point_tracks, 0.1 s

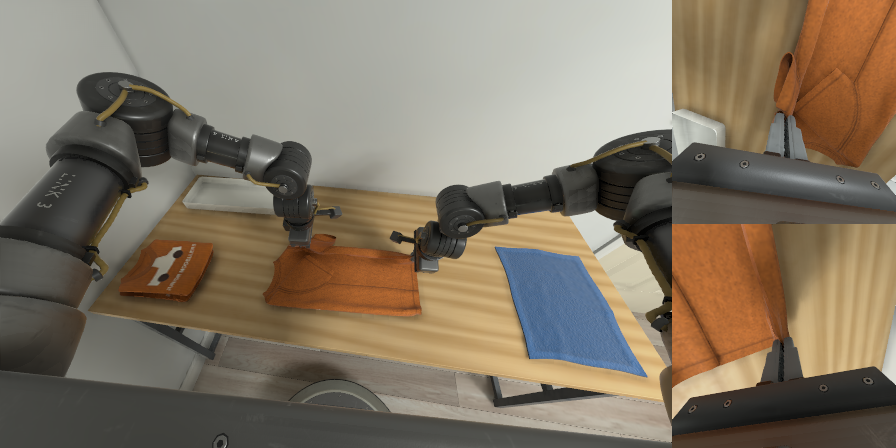R 233 97 711, 3 31 95, 8 -95 30, 3. L -82 40 687, 2 42 91, -8 90 -42, 3. Base. Head 5 50. Camera 658, 0 -64 -77
0: (427.6, 247.3, 0.596)
1: (414.0, 259.8, 0.707)
2: (413.9, 252.0, 0.714)
10: (300.0, 218.5, 0.578)
11: (305.8, 240.7, 0.682)
12: (306.8, 233.3, 0.692)
base: (0.000, 0.000, 0.000)
head: (0.086, 0.874)

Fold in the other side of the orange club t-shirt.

0: (428.2, 252.5, 0.589)
1: (414.4, 261.4, 0.703)
2: (414.3, 254.6, 0.708)
10: (298.6, 227.5, 0.565)
11: (304.9, 247.1, 0.672)
12: (305.8, 240.3, 0.680)
head: (0.087, 0.873)
